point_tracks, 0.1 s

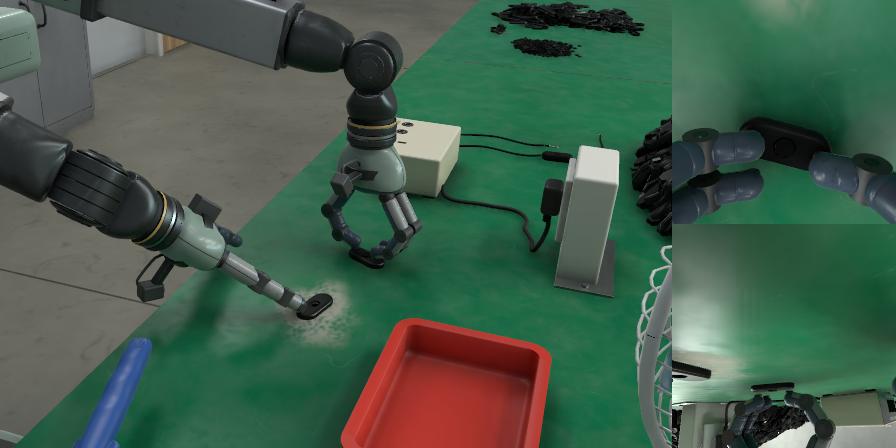R -92 57 907, 59 37 72, -60 -39 70, 126, tips 0 -76 145, 12 74 147, -12 74 147. L 42 35 985, -1 91 42, -83 -24 50, 23, tips 0 22 130, 12 -18 131, -12 -18 131. Camera 475, 4 -90 -44
0: (183.5, 234.6, 0.821)
1: (292.0, 300.0, 0.856)
2: (226.4, 246.0, 0.958)
3: (0.000, -0.076, 0.145)
4: (0.012, 0.074, 0.147)
5: (-0.012, 0.074, 0.147)
10: (369.9, 162.4, 0.935)
11: (353.4, 246.0, 0.996)
12: (381.8, 254.5, 0.974)
13: (0.000, 0.022, 0.130)
14: (0.012, -0.018, 0.131)
15: (-0.012, -0.018, 0.131)

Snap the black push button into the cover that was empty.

0: (187.9, 247.1, 0.824)
1: (288.7, 312.8, 0.871)
2: (228.1, 251.7, 0.960)
3: (0.000, -0.062, 0.150)
10: (370.8, 160.6, 0.934)
11: (354.6, 244.6, 0.995)
12: (382.1, 252.8, 0.974)
13: (0.000, 0.021, 0.130)
